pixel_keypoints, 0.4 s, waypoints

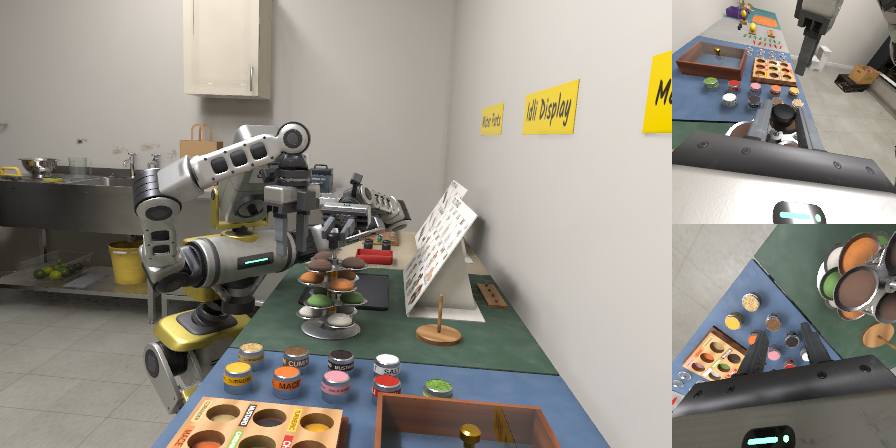R -86 45 991, -4 98 17, 59 -12 80, 46. L -3 21 1140, -28 42 -86, -96 -8 27, 33. Base. Camera 441, 4 -98 -17

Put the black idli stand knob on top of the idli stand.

R456441500 L512484501493515497503516505 B500500500
